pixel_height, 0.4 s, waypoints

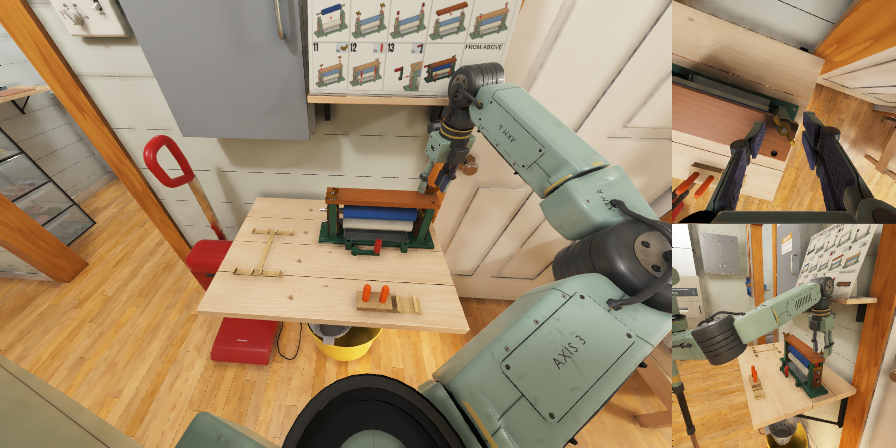R 263 345 520, 1 99 14, 97 -4 25, 47. Base. Head 21 43. Camera 538, 0 69 73, 100 0 0

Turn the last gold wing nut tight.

R432184194499392485500 B500500500 E499499
